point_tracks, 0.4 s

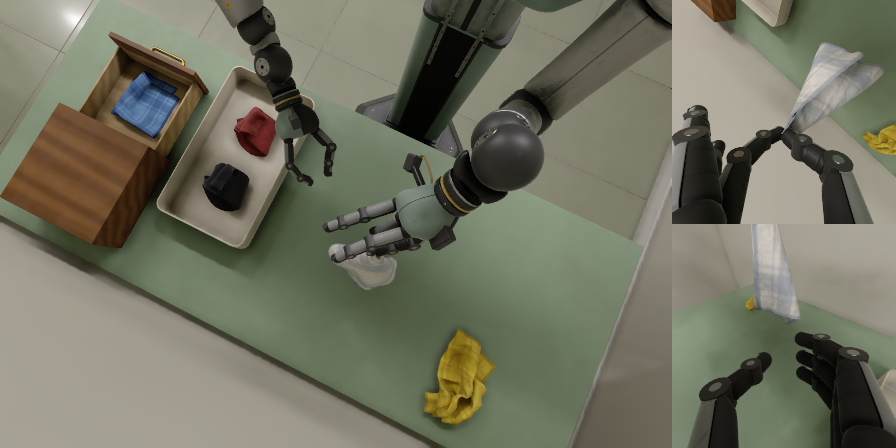R -42 -109 808, 36 90 26, -92 39 -5, 27, tips 0 -23 145, 23 21 146, 0 22 147, -23 21 146. L 66 39 585, -56 50 66, 81 18 56, 0, tips 0 6 142, 23 -89 140, 0 -5 148, -23 -78 145. Base. Camera 1783, 0 -14 -99
0: (294.3, 119.0, 0.777)
1: (325.8, 168.5, 0.809)
2: (305.7, 176.7, 0.807)
3: (0.000, -0.023, 0.145)
4: (0.023, 0.021, 0.146)
5: (0.000, 0.022, 0.147)
6: (-0.023, 0.021, 0.146)
10: (433.5, 208.1, 0.506)
11: (381.8, 248.9, 0.591)
12: (372.3, 247.1, 0.580)
13: (0.000, 0.006, 0.142)
14: (0.023, -0.089, 0.140)
15: (0.000, -0.005, 0.148)
16: (-0.023, -0.078, 0.145)
base: (0.000, 0.000, 0.000)

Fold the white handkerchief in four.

0: (294.3, 119.1, 0.777)
1: (325.8, 168.6, 0.809)
2: (305.7, 176.8, 0.807)
6: (-0.023, 0.022, 0.146)
10: (436.2, 209.6, 0.507)
11: (381.6, 247.9, 0.591)
12: (373.1, 248.5, 0.578)
13: (0.000, -0.016, 0.129)
15: (0.000, 0.036, 0.116)
